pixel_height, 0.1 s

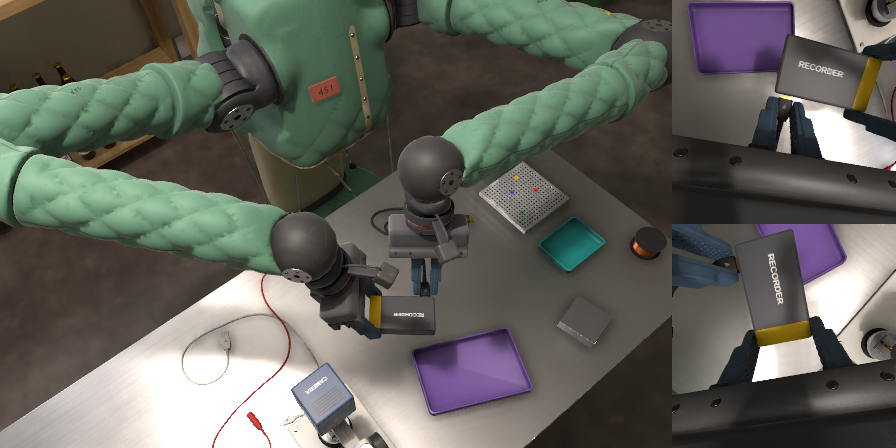R -12 796 358, 39 92 -3, -6 -1 -100, 56. L 71 792 399, -2 94 -35, -100 -1 5, 15. Camera 931, -7 83 55, 100 9 0

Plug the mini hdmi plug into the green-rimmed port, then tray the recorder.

R372309135501495499490 L425287137490500500485
